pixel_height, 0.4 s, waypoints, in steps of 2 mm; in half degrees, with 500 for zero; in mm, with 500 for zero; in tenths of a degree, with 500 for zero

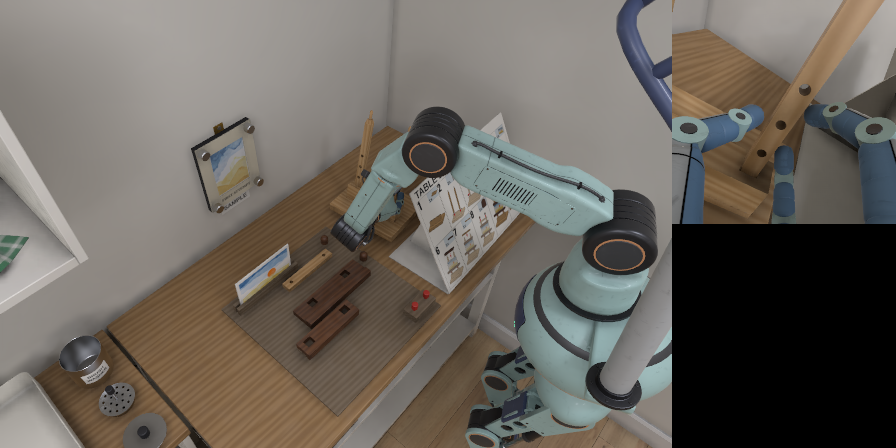R 147 951 1014, 52 21 83, 85 2 -53, 39, tips 0 -28 146, 24 14 147, -23 13 147. Base. Camera 1862, -1 73 68, 100 2 0

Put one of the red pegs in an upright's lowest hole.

R386195461500500500499t500500500i500500500m500500500 B500500500
